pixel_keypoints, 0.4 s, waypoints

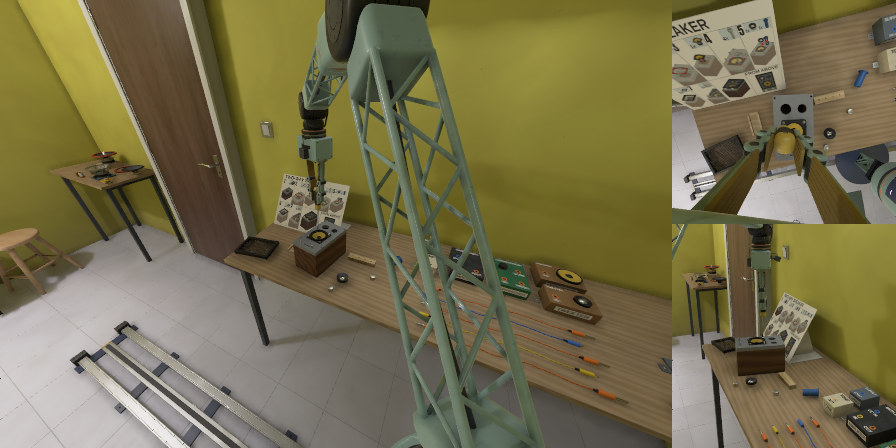R -80 -118 943, 0 84 54, 68 40 -62, 30. Base. Head -24 32. Camera 722, 0 -84 -54

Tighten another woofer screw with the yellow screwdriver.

R479416501476456487484458514 B500500500
